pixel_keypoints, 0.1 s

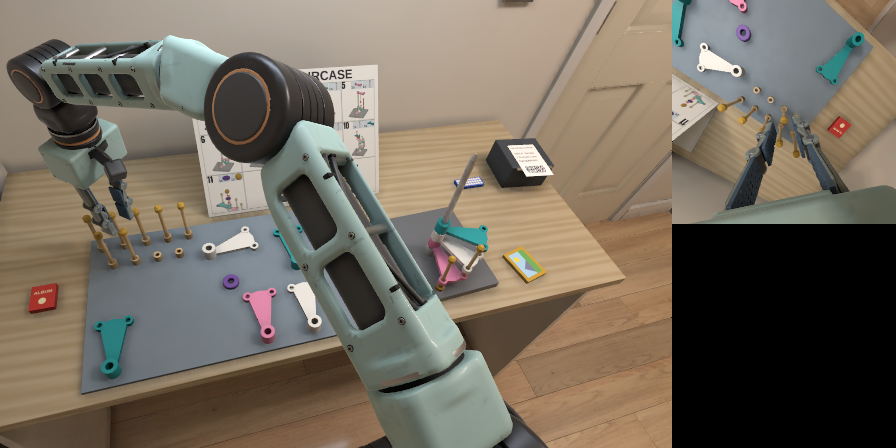R -390 -13 761, -10 63 77, -39 69 -61, 30. Base. Camera 770, 10 -63 -77

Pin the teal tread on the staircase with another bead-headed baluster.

R259416503290475503271503503 B500500500
